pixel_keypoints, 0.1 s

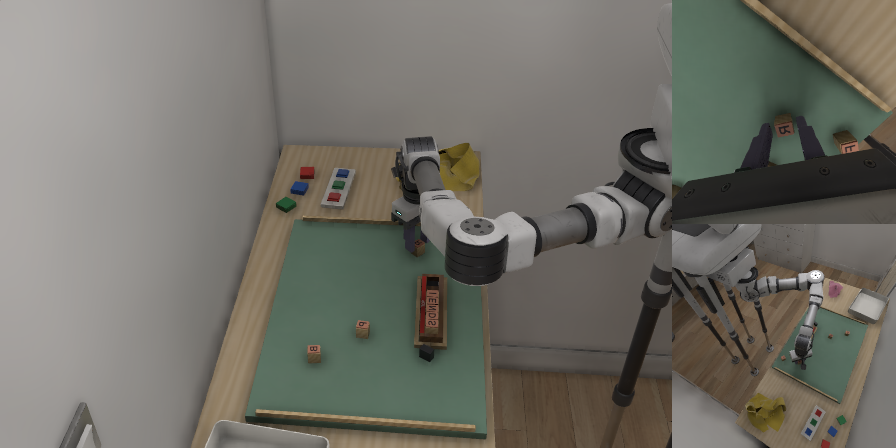R 175 36 1676, 5 78 62, 77 -43 48, 35. Base. Camera 1980, -4 -78 -62

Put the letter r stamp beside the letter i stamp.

R581460503 B500500500
